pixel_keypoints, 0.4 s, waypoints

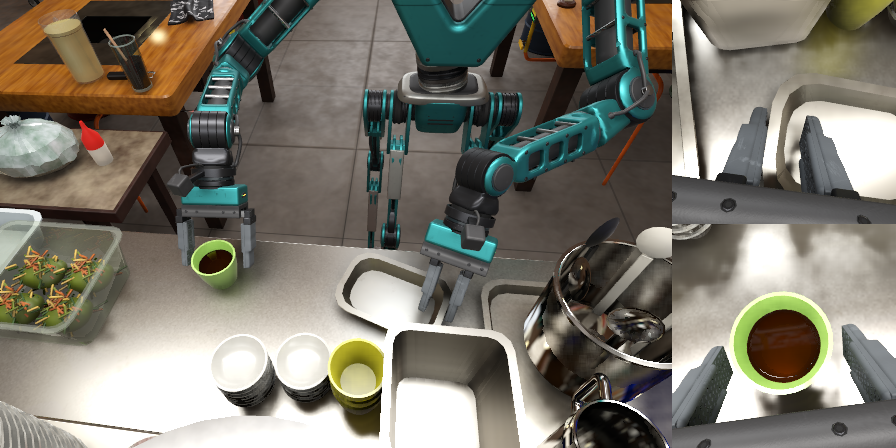R -198 57 686, -1 98 19, -100 -3 10, 94. L 154 124 613, -25 94 23, -89 -32 33, 30. Camera 591, -5 -65 -76

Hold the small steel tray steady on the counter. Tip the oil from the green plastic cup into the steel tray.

R381457512415563512353560511 L625515504585617503615634505
